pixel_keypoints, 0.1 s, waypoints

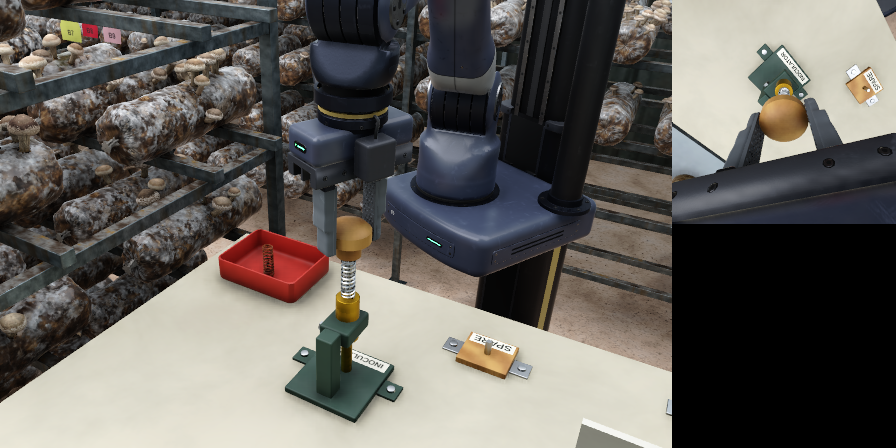R 14 10 609, -1 87 50, 82 -28 51, 45. Camera 492, 1 -87 -49

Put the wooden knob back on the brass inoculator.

R516345502486517523539513480
